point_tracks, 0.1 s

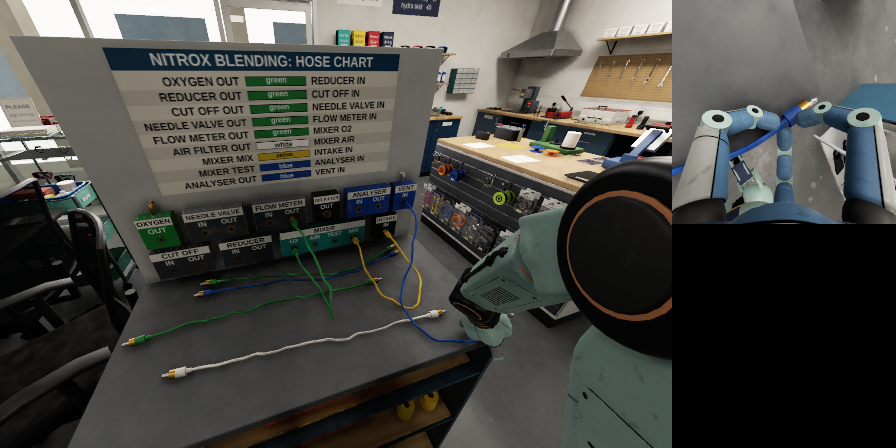R 381 280 605, 49 60 63, 73 10 -67, 14, tips 0 -14 132, 20 11 131, -8 5 131. Base. Head -17 32. Camera 562, 0 -85 -53
0: (483.5, 318.8, 0.530)
1: (481.1, 333.4, 0.616)
2: (497.1, 339.0, 0.593)
3: (0.000, -0.014, 0.132)
4: (0.020, 0.011, 0.131)
5: (-0.008, 0.005, 0.131)
base: (0.000, 0.000, 0.000)
head: (-0.303, 0.553)

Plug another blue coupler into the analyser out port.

0: (483.6, 315.3, 0.519)
1: (484.5, 331.9, 0.601)
2: (494.0, 335.2, 0.588)
3: (0.000, -0.011, 0.130)
4: (0.017, 0.009, 0.130)
5: (-0.005, 0.003, 0.129)
